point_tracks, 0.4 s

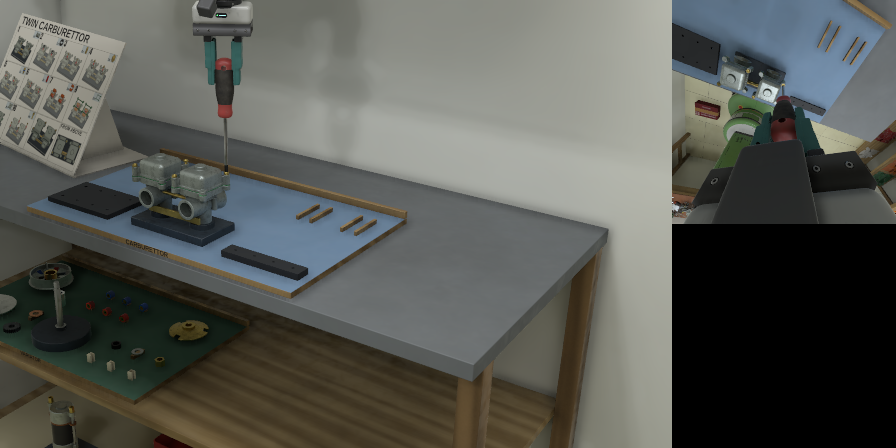R -189 -250 1602, -2 92 39, 100 1 2, 31. Base. Camera 705, 2 -92 -39
0: (221.6, 3.8, 1.555)
1: (208.4, 75.2, 1.602)
2: (238.6, 75.7, 1.603)
base: (0.000, 0.000, 0.000)

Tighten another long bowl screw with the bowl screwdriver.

0: (222.1, 5.5, 1.555)
1: (217.6, 74.5, 1.617)
2: (230.2, 79.7, 1.586)
